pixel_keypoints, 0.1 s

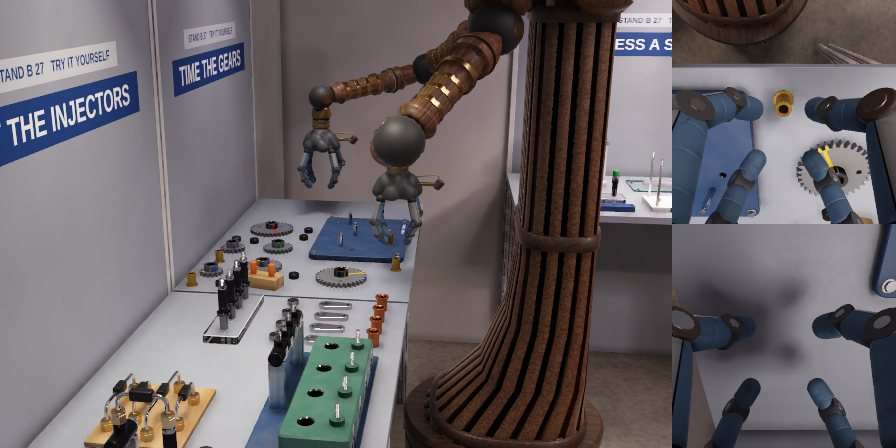R -48 -146 2687, 0 96 29, -80 17 -57, 79, tips 0 -49 179, 50 0 179, 0 50 179, -50 0 179. L 162 30 2132, 0 96 28, 60 23 -77, 61, tips 0 41 179, 41 0 179, 0 -41 179, -41 0 178. Base. Camera 742, 0 -96 -29

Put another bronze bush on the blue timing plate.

R485382500498431501472437499t500500500i501500500m500500500r500500500 L560463503568532505550522501t500491500i491500500m500508500r508500500 B500500500
